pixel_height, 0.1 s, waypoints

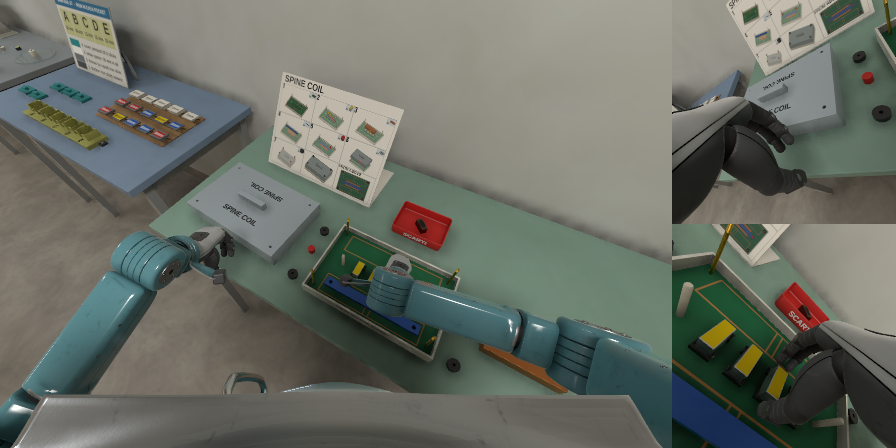R 135 626 281, 2 100 1, 51 -2 86, 53, tips 15 13 125, 24 81 126, 6 81 126. L -253 540 295, 0 100 0, -1 0 -100, 34, tips 15 -22 124, 24 -71 125, 7 -71 125. Base. Head 0 53. Camera 667, 0 80 60, 100 0 0

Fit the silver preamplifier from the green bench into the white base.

R392277058500500500501t499499500i500500500m500500500 L223261127500500500499t500500500i500499500m500500500 B500500500 E497502
